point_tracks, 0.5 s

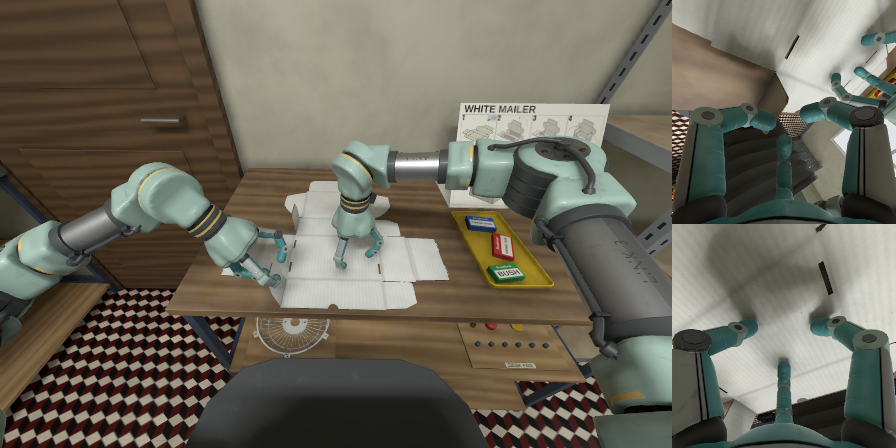R 38 73 611, 0 75 66, 48 58 -66, 66, tips 0 -41 143, 36 21 143, -35 20 143. L -123 99 502, 57 62 54, 43 -78 45, 33, tips 0 28 133, 15 -9 126, -24 -14 132. Base. Head 1 42. Camera 474, 0 -75 -66
0: (352.8, 215.1, 0.531)
1: (341.8, 241.4, 0.639)
2: (360.0, 264.3, 0.583)
3: (0.000, -0.041, 0.143)
4: (0.036, 0.021, 0.143)
5: (-0.035, 0.020, 0.143)
10: (227.8, 237.1, 0.437)
11: (281.7, 260.7, 0.514)
12: (267.9, 283.3, 0.490)
13: (0.000, 0.028, 0.133)
14: (0.015, -0.009, 0.126)
15: (-0.024, -0.014, 0.132)
base: (0.000, 0.000, 0.000)
head: (0.011, 0.726)

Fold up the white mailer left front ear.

0: (352.8, 221.0, 0.542)
1: (341.4, 245.3, 0.651)
2: (359.9, 269.3, 0.592)
3: (0.000, -0.042, 0.144)
4: (0.034, 0.019, 0.145)
5: (-0.043, 0.019, 0.146)
10: (268.5, 248.9, 0.457)
11: (314.0, 269.6, 0.537)
12: (300.2, 294.5, 0.509)
14: (0.025, -0.014, 0.135)
